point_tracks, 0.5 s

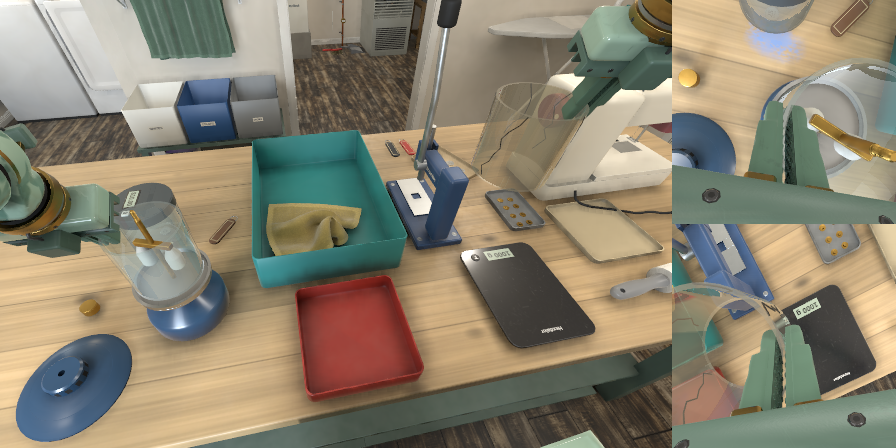R 319 -152 412, 4 35 93, 100 5 -7, 5. L -330 18 449, -10 29 95, 98 -15 15, 4. Base. Head -14 46. Camera 553, 0 -70 -72
0: (661.8, 20.1, 0.300)
1: (567.1, 107.3, 0.413)
2: (586.7, 107.8, 0.411)
10: (38.8, 207.1, 0.335)
11: (114.8, 234.0, 0.451)
12: (96.4, 236.6, 0.448)
base: (0.000, 0.000, 0.000)
head: (-0.249, 0.800)

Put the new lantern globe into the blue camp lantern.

0: (663.2, 19.3, 0.299)
1: (569.5, 106.8, 0.412)
2: (585.4, 107.3, 0.411)
10: (47.9, 217.4, 0.344)
11: (118.9, 241.4, 0.460)
12: (104.1, 243.6, 0.457)
